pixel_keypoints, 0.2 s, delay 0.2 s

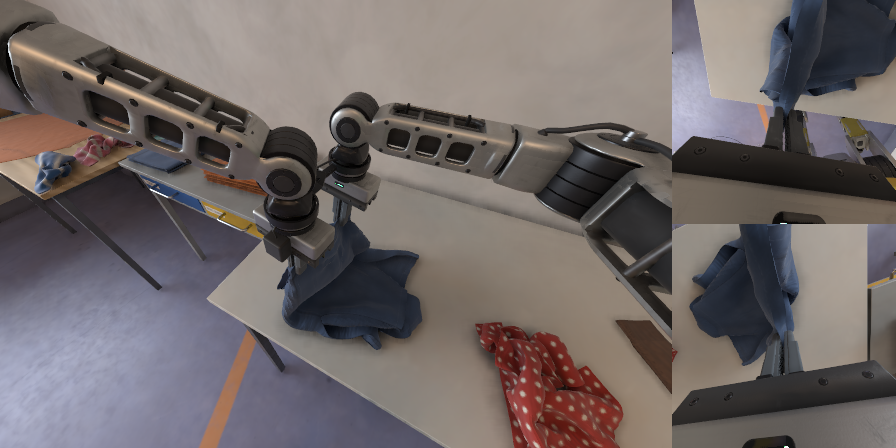R 10 -12 488, -9 65 75, -83 -47 31, 4. L -68 71 407, -8 65 75, 83 46 -32, 5. Base. Head 0 46. Camera 1354, 0 -70 -72

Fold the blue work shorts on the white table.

R515420502510493503504487500 L462491501469563503460554499 B500500501
